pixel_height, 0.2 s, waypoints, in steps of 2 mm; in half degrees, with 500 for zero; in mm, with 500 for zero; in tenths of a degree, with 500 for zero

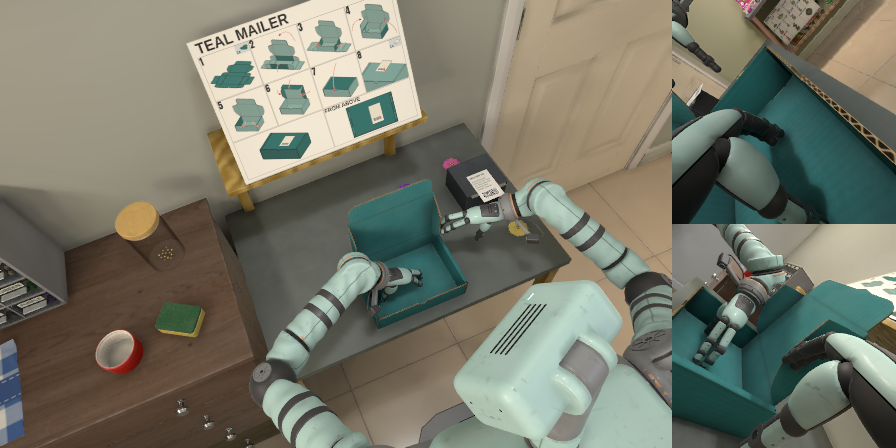R 177 1005 599, -47 89 0, -89 -47 1, 81, tips 13 -11 103, 18 85 105, 3 89 105. L 30 1103 502, 3 100 2, -92 3 -40, 81, tips 13 10 103, 18 -89 104, 4 -91 105. Base. Camera 1876, -10 84 54, 99 12 0

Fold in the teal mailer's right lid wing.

R450233437501519499500t500500500i500506498m500501500 L400291382499499501493t504493502m497504502 B500500500
